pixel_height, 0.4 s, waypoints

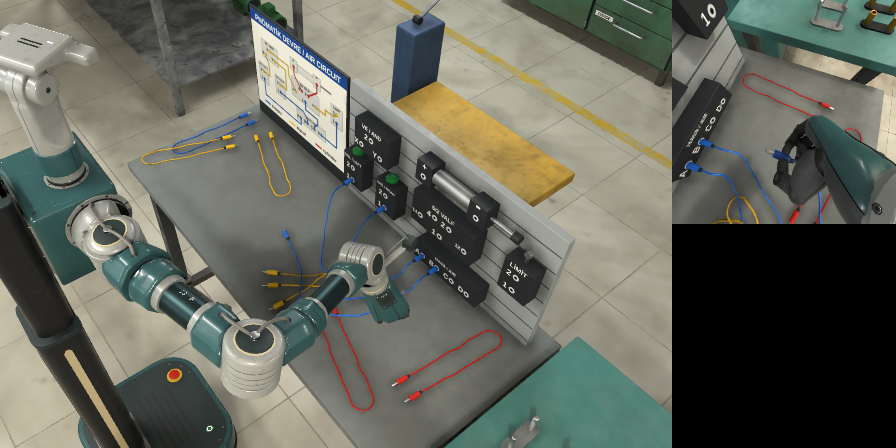R 129 1153 820, 5 78 62, 52 51 -69, 0, tips 18 35 106, 19 56 108, 7 45 63, -10 43 56, -21 42 51. Base. Camera 1277, 0 74 67, 100 0 0

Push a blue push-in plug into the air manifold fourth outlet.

R392298124499500500500t502517491i504483489m500500500r499500500l500500500 B501443500
